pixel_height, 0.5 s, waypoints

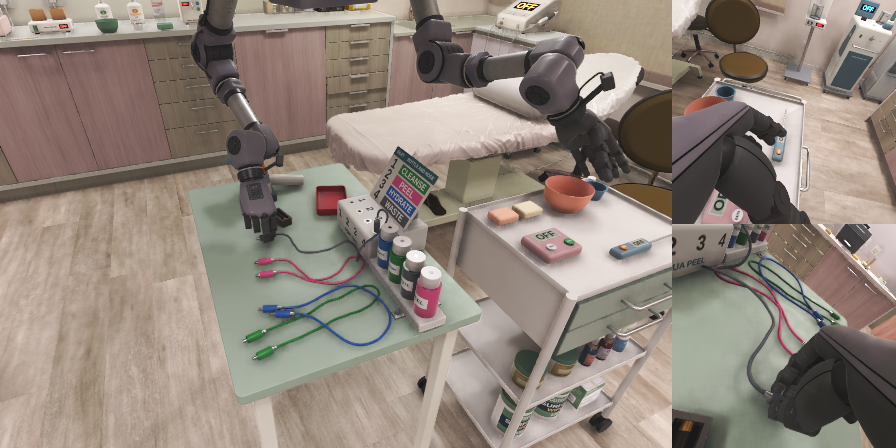R -168 598 826, -1 100 -1, 37 0 -93, 8, tips 14 33 125, 21 55 126, 5 56 125, -12 41 58, -27 38 54. L 529 360 699, 36 71 -61, -68 -25 -69, 96, tips 15 12 123, 26 -105 124, 5 -106 125, -16 -106 122, -40 -102 103. Base. Camera 623, 0 57 82, 100 0 0

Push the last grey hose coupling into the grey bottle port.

R286213113516501459492t506540480i498478490m500482490r500501498l500502497 L612172262 B500500500
